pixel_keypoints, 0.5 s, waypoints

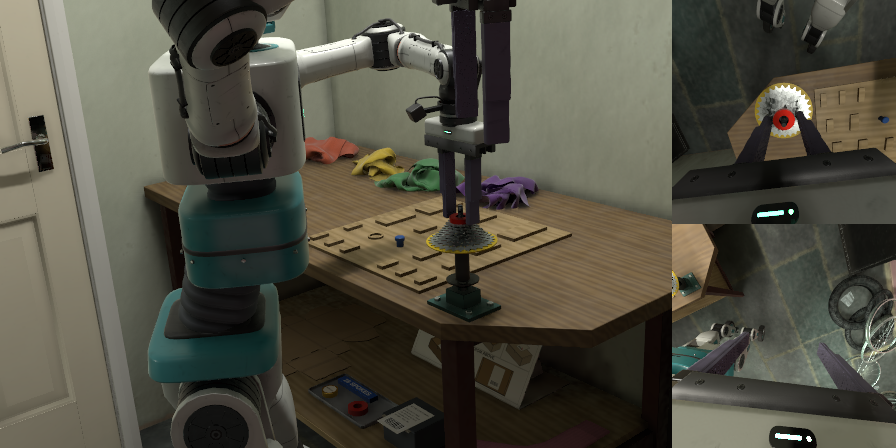R 155 -113 895, 8 95 32, 6 31 -95, 128. L 221 -18 1477, 7 94 32, -57 -22 79, 48. Base. Camera 650, -8 -94 -32

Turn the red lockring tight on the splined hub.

R639169500 L621385499604486479641480521 B500500500
